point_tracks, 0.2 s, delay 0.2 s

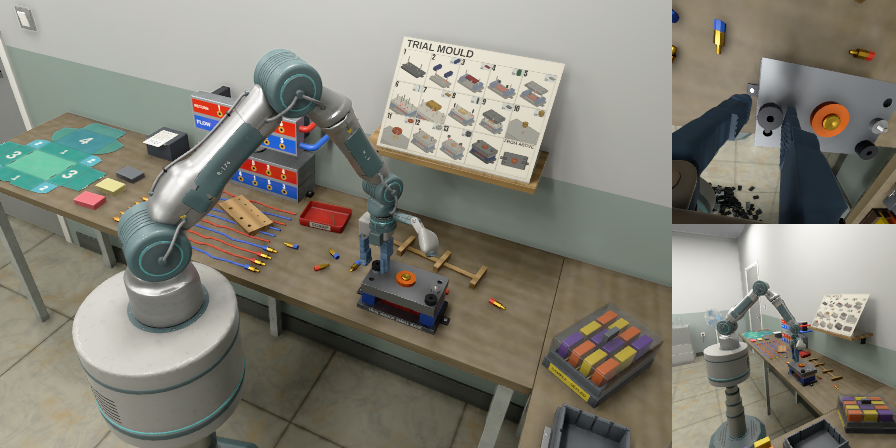R 124 113 1424, 5 82 57, 84 27 -47, 41. Camera 1059, 2 -80 -60
0: (381.8, 228.6, 1.356)
1: (372.0, 262.2, 1.438)
2: (392.2, 269.2, 1.409)

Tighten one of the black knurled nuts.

0: (383.4, 227.2, 1.360)
1: (372.5, 264.2, 1.431)
2: (394.9, 261.0, 1.435)
